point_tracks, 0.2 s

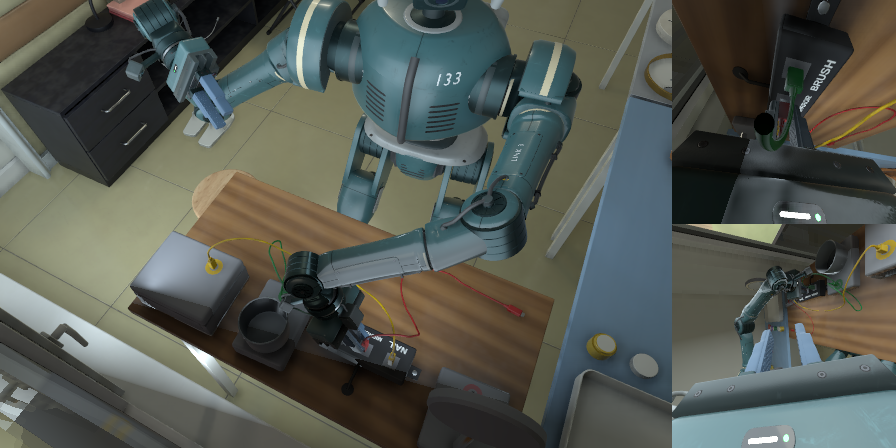R -200 -190 835, 57 82 -6, -48 39 78, 32. L 44 219 900, 45 66 60, 45 -75 48, 16. Base. Camera 936, -3 -55 -83
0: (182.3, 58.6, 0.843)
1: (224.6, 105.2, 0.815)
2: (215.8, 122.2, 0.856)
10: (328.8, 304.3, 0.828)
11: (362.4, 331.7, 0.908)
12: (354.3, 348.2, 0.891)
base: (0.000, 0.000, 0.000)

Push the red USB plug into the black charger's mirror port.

0: (182.0, 59.2, 0.842)
1: (224.4, 105.9, 0.815)
2: (215.5, 122.8, 0.855)
10: (329.6, 307.4, 0.837)
11: (360.6, 337.6, 0.915)
12: (356.1, 346.8, 0.905)
